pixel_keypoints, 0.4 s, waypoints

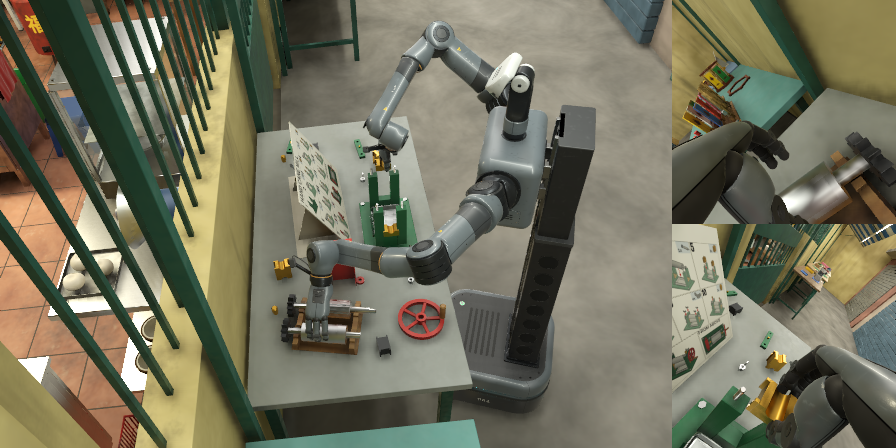R 167 -204 1984, 8 68 73, -7 -73 68, 28, tips 17 25 123, 26 69 125, 6 69 125, -14 43 56. L -55 290 1723, 8 67 73, 14 -74 66, 70, tips 17 -4 123, 27 -90 125, 6 -90 124, -16 -90 121. Base. Camera 1547, -9 -68 -73

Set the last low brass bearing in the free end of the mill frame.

R549377511550423514548413509t503530489i499483495m500485495r500500500 L476611500483630498478665502t500501500i500500500m500500500r500500500 B500500500
